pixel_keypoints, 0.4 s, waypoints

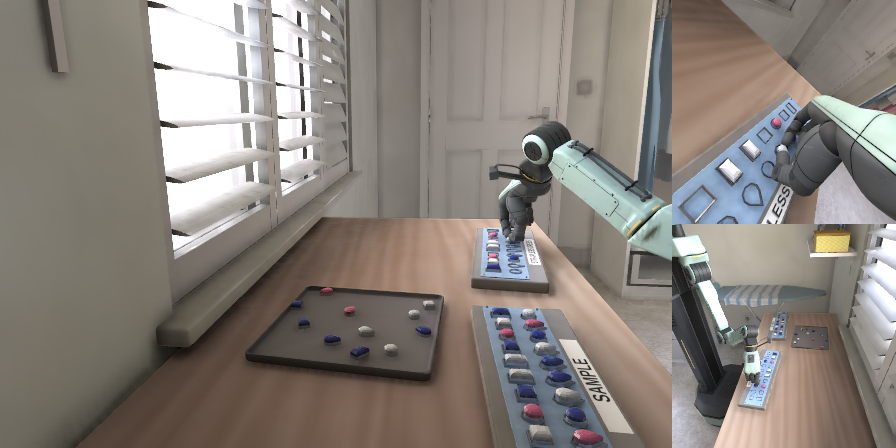R 405 38 1139, 3 97 23, 6 -23 97, 3, tips 22 39 129, 25 70 131, 8 53 80, -13 50 71. Base. Camera 333, -3 -97 -22

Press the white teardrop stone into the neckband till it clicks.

R678440497678520494674515500t500499500i500504500m500500506r500499506 B500500500
